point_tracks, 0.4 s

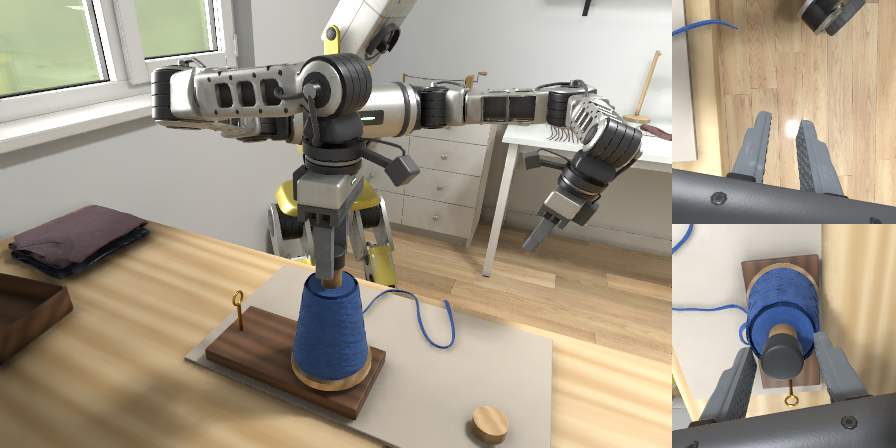R -5 42 535, -2 89 46, -30 43 -85, 50. L 359 31 766, -27 74 62, 63 -34 69, 23. Base. Camera 495, 2 -89 -46
0: (332.7, 165.6, 0.480)
1: (339.3, 242.8, 0.565)
2: (322.4, 270.4, 0.505)
10: (574.3, 188.0, 0.692)
11: (536.8, 236.1, 0.781)
12: (529.4, 244.9, 0.752)
base: (0.000, 0.000, 0.000)

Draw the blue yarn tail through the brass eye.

0: (333.0, 152.7, 0.474)
1: (339.7, 232.7, 0.559)
2: (322.4, 259.4, 0.499)
10: (574.3, 188.0, 0.693)
11: (536.8, 236.0, 0.781)
12: (529.4, 244.8, 0.752)
